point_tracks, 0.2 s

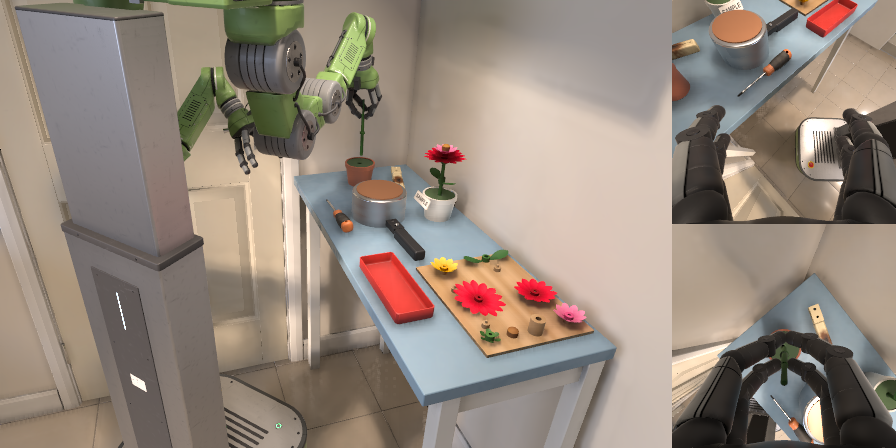R 87 -341 1489, 11 68 72, 93 18 -31, 0, tips 18 -4 146, 18 9 146, -18 11 147, -18 -11 147. L -188 -180 1350, 57 82 4, -50 39 -77, 126, tips 18 74 147, 18 -74 147, -18 -74 147, -18 74 147. Base. Camera 644, 2 -88 -48
0: (361.1, 74.2, 1.403)
1: (360.6, 109.7, 1.492)
2: (366.9, 110.4, 1.486)
3: (0.018, -0.004, 0.146)
4: (0.018, 0.009, 0.146)
5: (-0.018, 0.011, 0.147)
6: (-0.018, -0.011, 0.147)
10: (240.9, 121.1, 1.345)
11: (249.4, 165.4, 1.294)
12: (282.1, 150.0, 1.406)
13: (0.018, 0.074, 0.147)
14: (0.018, -0.074, 0.147)
15: (-0.018, -0.074, 0.147)
16: (-0.018, 0.074, 0.147)
base: (0.000, 0.000, 0.000)

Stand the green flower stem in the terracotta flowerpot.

0: (360.9, 75.4, 1.404)
1: (360.4, 110.8, 1.494)
2: (366.7, 111.5, 1.487)
3: (0.018, -0.002, 0.145)
4: (0.018, 0.006, 0.145)
5: (-0.018, 0.004, 0.144)
6: (-0.018, -0.004, 0.144)
10: (241.0, 121.1, 1.345)
11: (249.4, 165.4, 1.294)
12: (282.0, 150.0, 1.407)
